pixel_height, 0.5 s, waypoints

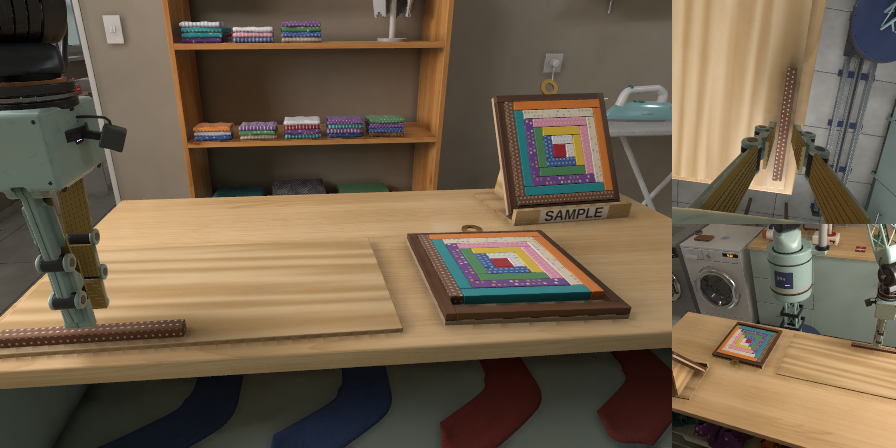R -316 305 464, 0 100 0, 9 0 -100, 30. Base. Camera 371, 0 40 92, 100 0 0

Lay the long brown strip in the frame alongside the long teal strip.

R089317039 B500500500
